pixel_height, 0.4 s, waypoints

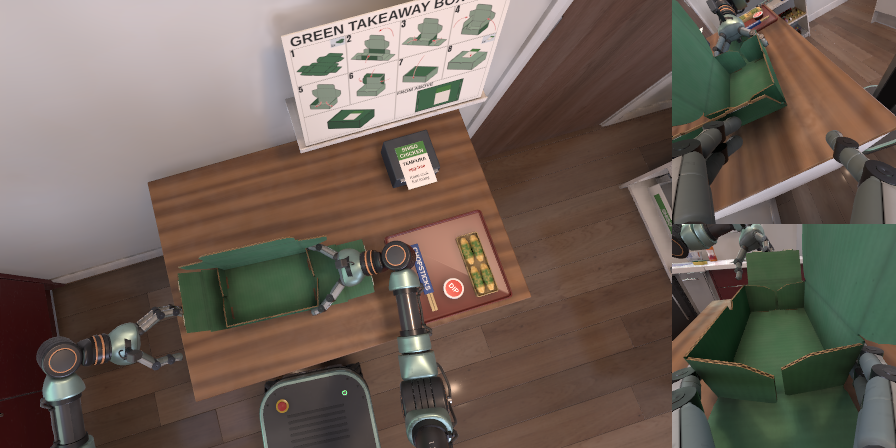R -71 1105 103, -92 36 -16, -17 0 99, 126, tips 0 -88 137, 12 77 144, -12 77 145. L -368 1054 -36, 75 64 16, -10 35 -93, 93, tips 0 56 146, 12 -54 147, -12 -54 147. Base. Camera 1147, 0 98 21, 100 0 0

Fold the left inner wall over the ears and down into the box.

R307275042500500500500t500498499i500502499m500502499 L181332097509506501491t500494500i500507500m500506500
